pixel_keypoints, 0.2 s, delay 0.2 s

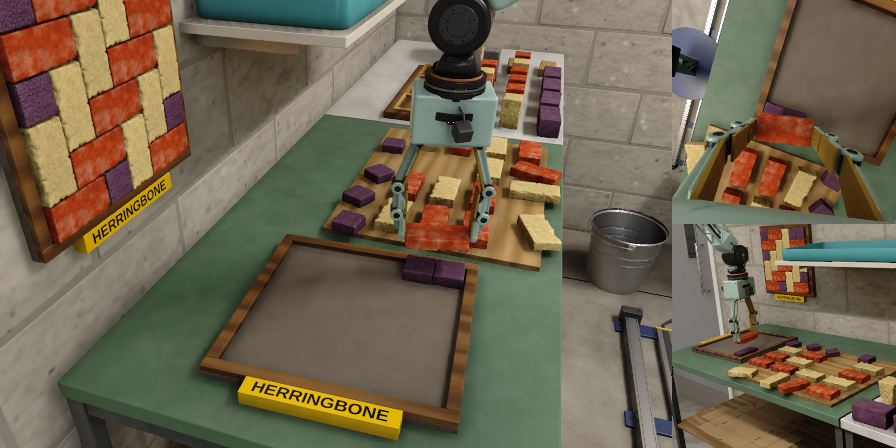R 172 3 980, -1 85 53, -100 -5 7, 105. Base. Camera 622, 1 -85 -52

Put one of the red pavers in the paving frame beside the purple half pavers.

R602455461629560453560544470 B500500500
